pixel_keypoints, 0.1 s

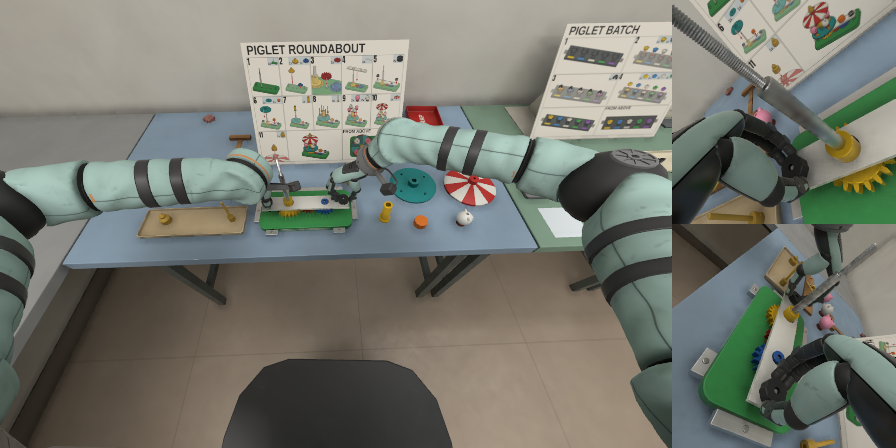R 20 -66 594, 1 54 84, -97 -18 13, 21, tips 12 23 104, 20 57 105, 5 56 105. L -171 -59 590, 0 55 83, 36 78 -51, 22, tips 13 -22 104, 20 -57 105, 6 -56 105. Base. Head 1 46. Camera 518, 0 -54 -84

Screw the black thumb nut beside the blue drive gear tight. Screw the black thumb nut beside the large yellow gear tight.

R508404498511463495503456500t501511497i499492498m500495498 L416408498429469506430457493t500488497i499507498m500506498 B500500500
